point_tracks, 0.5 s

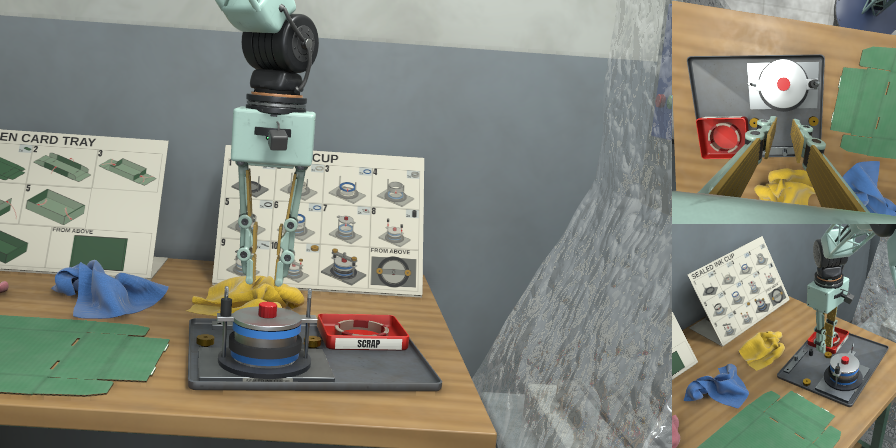R -108 67 1319, -8 98 17, -100 -8 -2, 30. Camera 451, 7 -98 -18
0: (269.7, 189.1, 1.299)
1: (280.9, 268.0, 1.319)
2: (248.2, 265.6, 1.319)

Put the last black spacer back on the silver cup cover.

0: (297.6, 217.2, 1.385)
1: (308.7, 290.3, 1.408)
2: (278.1, 288.4, 1.407)
